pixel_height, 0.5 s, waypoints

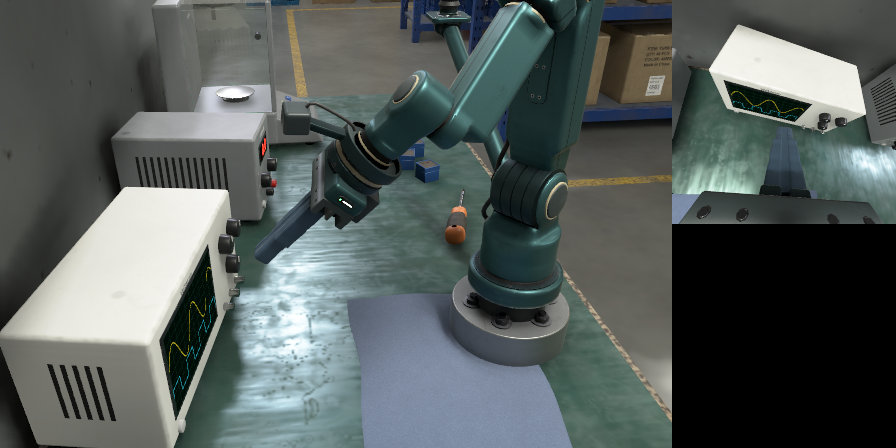R -77 349 549, -66 74 14, 0 -18 98, 0. Camera 523, 0 50 87, 100 1 0

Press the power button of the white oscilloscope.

R226379067501505504500
